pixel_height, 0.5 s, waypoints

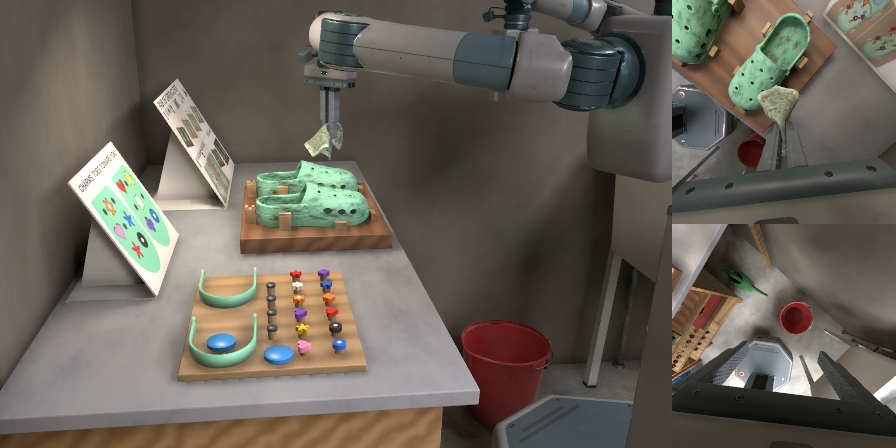R 462 253 1713, 0 100 0, 80 0 60, 128. L -15 335 1603, -1 100 0, -82 0 58, 9. Base. Camera 501, 0 34 94, 100 0 0

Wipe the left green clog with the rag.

R509093248 L337136167500452499496 B500500500
